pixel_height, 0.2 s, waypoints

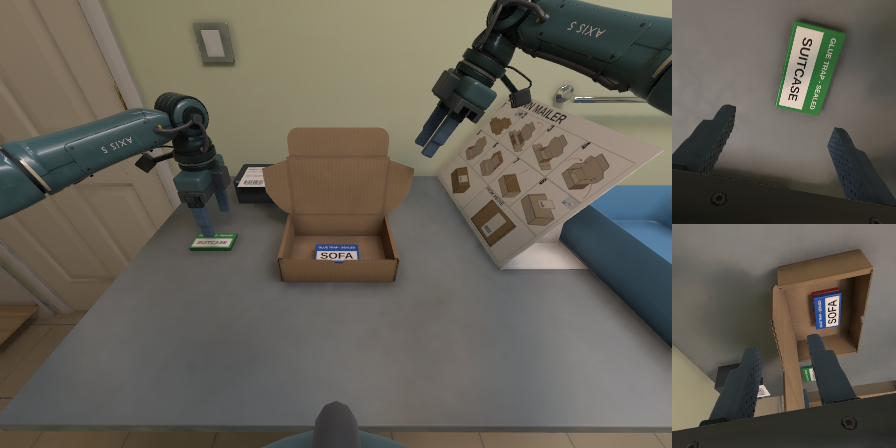R 170 182 481, -42 91 3, 1 4 -100, 40. L -253 328 445, -1 100 -1, 1 1 100, 80. Base. Head 0 38. Camera 417, 0 61 79, 100 0 0

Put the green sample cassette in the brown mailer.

R425144234 L203212089501500499500 B500500500
